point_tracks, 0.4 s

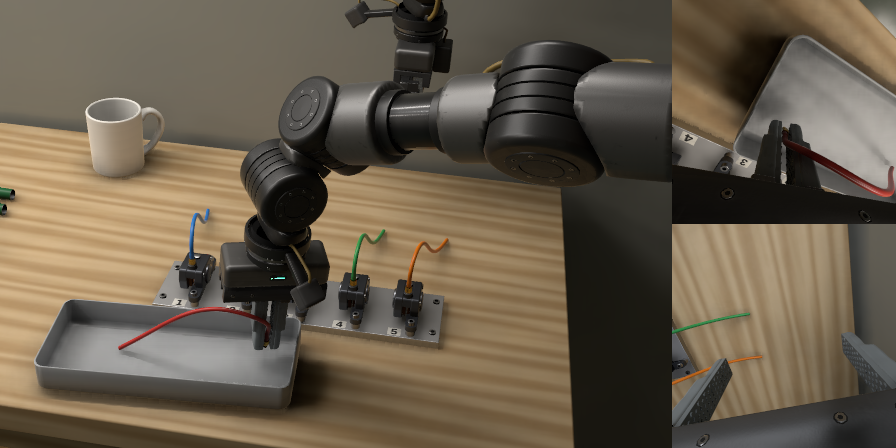R 101 -142 1310, -4 83 55, 17 -54 82, 110. L -79 127 1097, -13 80 59, -97 2 -24, 7. Camera 753, 4 -83 -55
0: (417.2, 33.7, 1.244)
1: (404.6, 140.1, 1.257)
2: (414.4, 96.5, 1.364)
10: (274.7, 252.5, 1.026)
11: (253.5, 335.8, 1.094)
12: (276.8, 334.6, 1.100)

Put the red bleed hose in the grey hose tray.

0: (417.2, 33.8, 1.244)
1: (404.6, 140.2, 1.257)
2: (414.5, 96.6, 1.364)
10: (273.8, 264.0, 1.034)
11: (255.7, 345.7, 1.103)
12: (273.1, 344.9, 1.108)
